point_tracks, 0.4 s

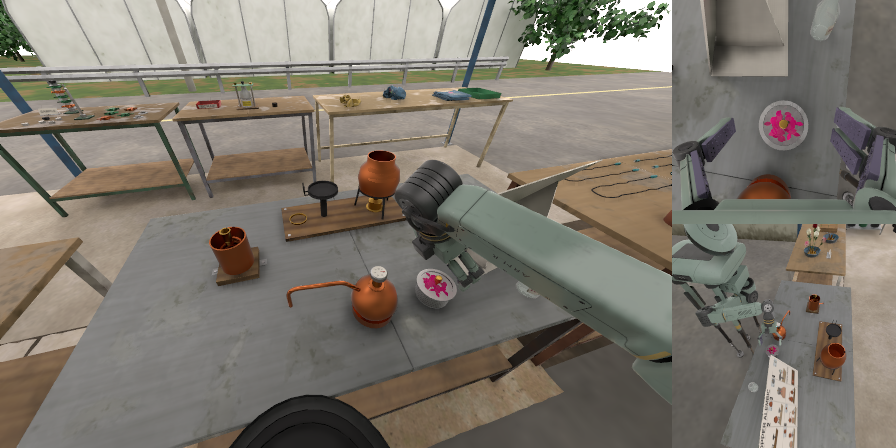R 245 83 498, 46 52 72, 42 58 -70, 112. Base. Head -15 40. Camera 1325, 0 -77 -64
0: (437.7, 234.1, 0.413)
1: (424.3, 241.4, 0.545)
2: (469.8, 283.4, 0.452)
base: (0.000, 0.000, 0.000)
head: (-0.262, 0.698)

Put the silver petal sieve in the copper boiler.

0: (435.2, 240.3, 0.423)
1: (428.3, 251.4, 0.541)
2: (459.0, 280.6, 0.477)
